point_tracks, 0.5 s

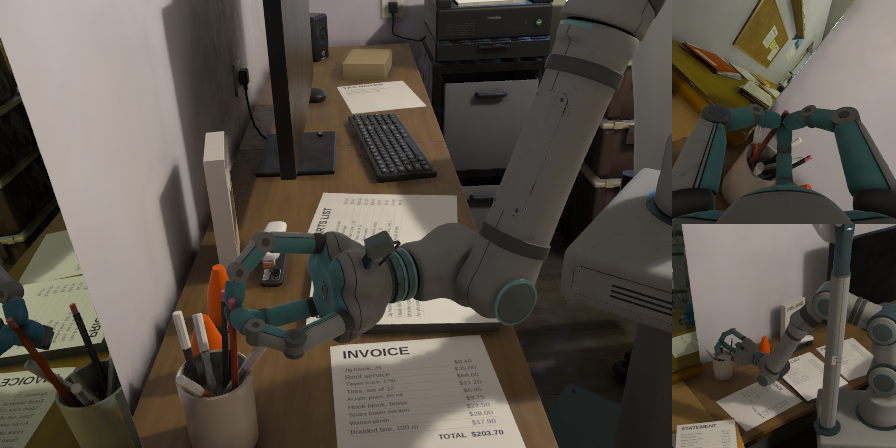R -113 89 674, -92 15 -36, -38 -53 76, 4, tips 0 -15 160, 9 6 161, -9 5 161. Camera 590, -5 -88 -47
0: (332.8, 287.3, 0.717)
1: (228.6, 316.7, 0.664)
2: (222.5, 301.9, 0.683)
3: (0.000, -0.015, 0.160)
4: (0.009, 0.006, 0.161)
5: (-0.009, 0.005, 0.161)

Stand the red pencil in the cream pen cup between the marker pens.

0: (331.1, 312.8, 0.736)
1: (229.3, 342.1, 0.685)
2: (224.3, 329.4, 0.701)
3: (0.000, -0.013, 0.158)
4: (0.005, 0.003, 0.157)
5: (-0.005, 0.003, 0.157)
